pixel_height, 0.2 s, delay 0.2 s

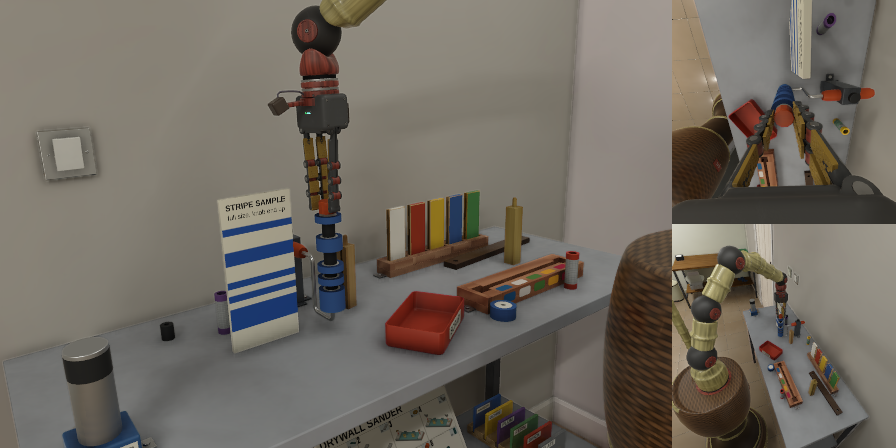R -24 196 929, 1 100 -1, -55 1 83, 30. Camera 442, -1 25 97, 100 4 0

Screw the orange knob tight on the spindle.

R326198247501581500494
